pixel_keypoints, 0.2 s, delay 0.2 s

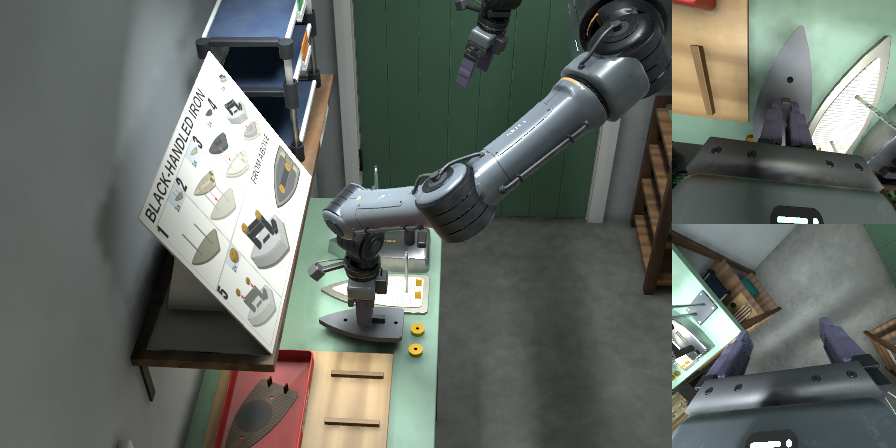R 317 -349 2122, -21 71 67, 55 -47 69, 94. L 57 181 1803, 6 75 66, 13 -66 74, 12. Base. Camera 2178, -6 -75 -66

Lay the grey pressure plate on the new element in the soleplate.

R652207500 L528514472532578471530588475
